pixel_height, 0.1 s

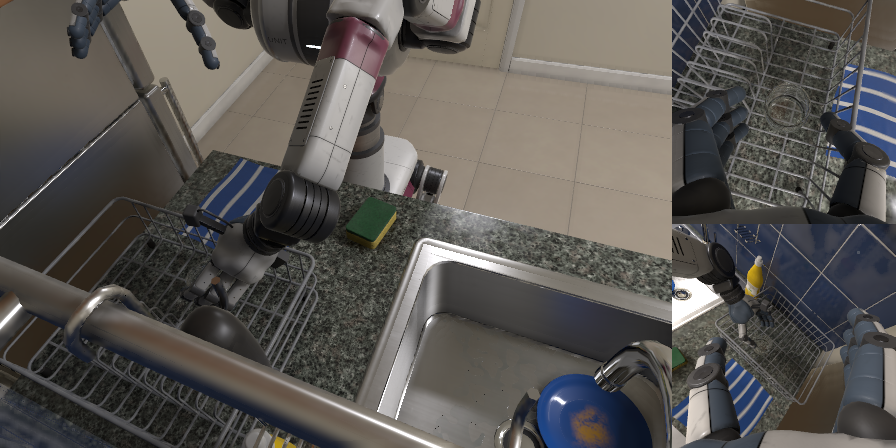R -255 251 500, 1 53 -85, -86 -43 -28, 126, tips 0 -75 145, 23 74 147, 0 74 147, -23 74 147. L -238 536 357, -69 71 13, 19 0 98, 81, tips 0 51 145, 23 -48 147, 0 -48 147, -23 -48 147. Camera 675, -7 78 63, 100 9 0

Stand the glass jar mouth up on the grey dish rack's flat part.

R147046424 L221259178500500500518t500509500i500491500m500490500r500491500
